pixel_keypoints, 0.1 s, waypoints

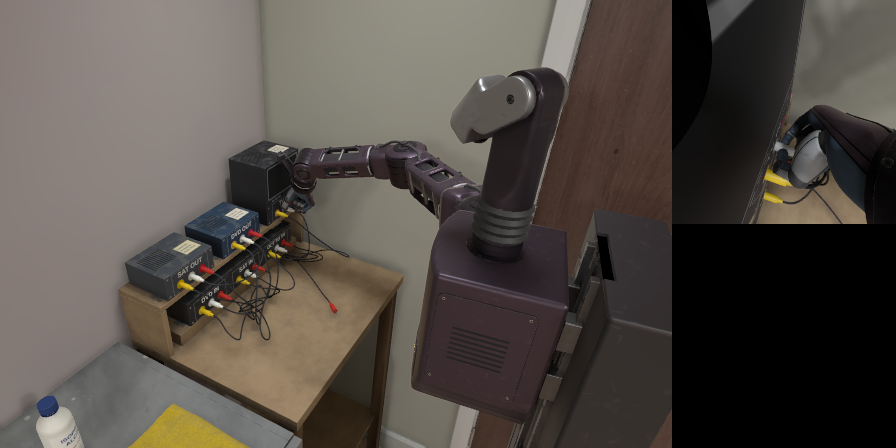R -137 -37 1333, -62 68 38, 50 -3 87, 0, tips 13 31 90, 15 49 92, 6 38 53, -8 36 47, -18 35 43. Base. Camera 1619, 3 -86 -51

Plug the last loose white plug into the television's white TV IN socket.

R475432501447479503450479497t506522484i506477480m500500499r500499500l500500500 B500500500
